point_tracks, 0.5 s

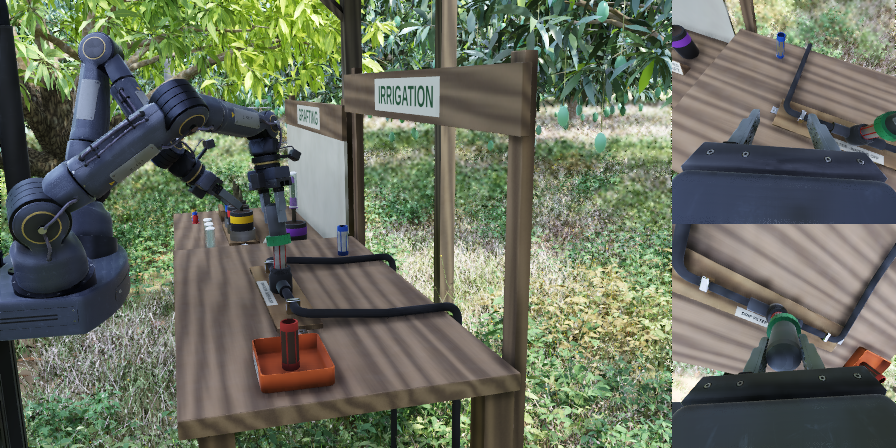R -148 -16 1597, 15 98 9, 69 -4 -72, 42. L -282 -59 1768, 66 56 50, 51 17 -85, 68. Base. Camera 515, -3 -98 -21
0: (266.6, 167.7, 1.586)
1: (266.5, 217.2, 1.619)
2: (282.4, 216.1, 1.575)
10: (196.4, 174.8, 1.707)
11: (236.8, 203.6, 1.730)
12: (224.6, 199.1, 1.805)
base: (0.000, 0.000, 0.000)

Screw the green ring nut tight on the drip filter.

0: (269.4, 170.5, 1.582)
1: (268.5, 219.5, 1.617)
2: (283.0, 219.6, 1.577)
